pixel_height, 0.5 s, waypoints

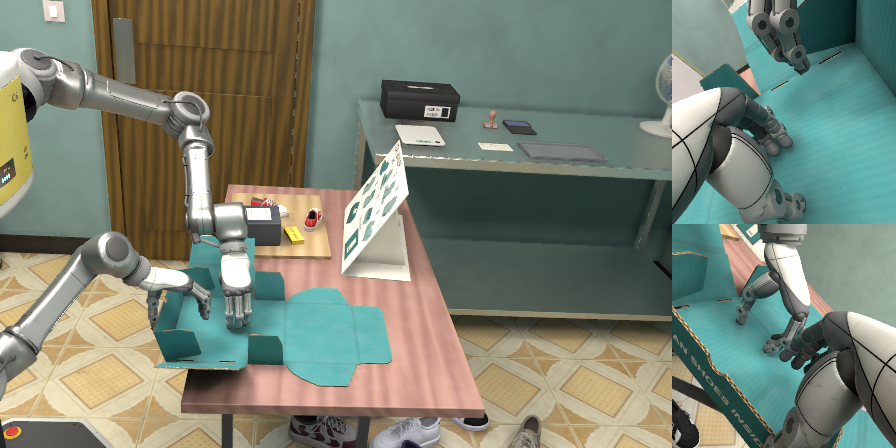R -278 847 1168, 16 99 1, 90 -16 40, 90, tips 10 -5 133, 25 101 136, 6 101 135, -11 101 132. L -179 903 1264, 0 100 0, -30 0 95, 50, tips 13 -17 134, 25 -83 135, 6 -84 135, -11 -84 131. Base. Camera 922, 4 45 89, 100 -8 0

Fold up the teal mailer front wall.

R186321058497502538506t500495500i500512499m500512500r500512500 L229317010500500500498t501496500i501497501m500500500r500500500 B500500500
